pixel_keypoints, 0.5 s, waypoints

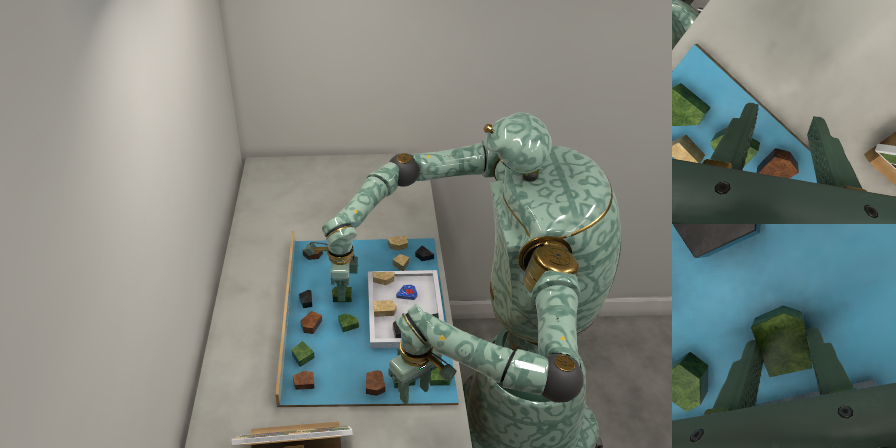R 17 183 1938, 4 79 62, 7 -62 78, 40. L 175 373 1573, 4 78 62, -84 37 -41, 46. Base. Camera 1379, -4 -78 -62

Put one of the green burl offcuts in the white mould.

R504538492505597493506579490 L578694500 B500500500
